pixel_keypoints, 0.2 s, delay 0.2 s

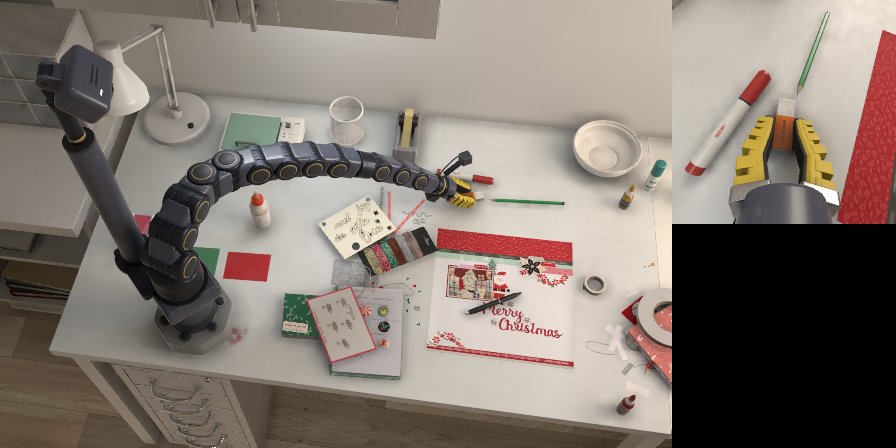R 304 -68 1783, 75 21 63, 21 82 -53, 17. Camera 1501, -3 -53 -85

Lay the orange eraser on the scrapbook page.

R595436480628447480631462482
